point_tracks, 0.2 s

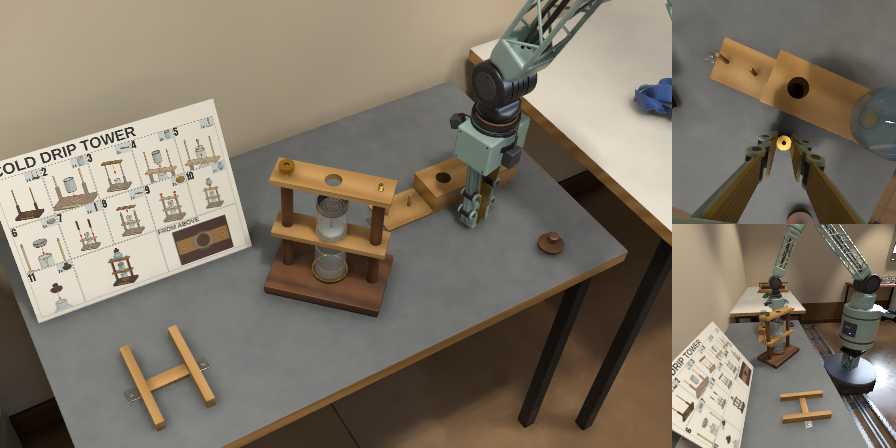R 283 -26 1727, -3 67 74, 71 -51 49, 25. Base. Camera 1275, 3 -67 -74
0: (483.4, 167.8, 1.638)
1: (467.2, 216.0, 1.716)
2: (481.0, 204.9, 1.738)
base: (0.000, 0.000, 0.000)

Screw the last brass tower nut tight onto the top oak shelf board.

0: (483.7, 166.7, 1.636)
1: (471.3, 211.9, 1.720)
2: (477.5, 206.9, 1.730)
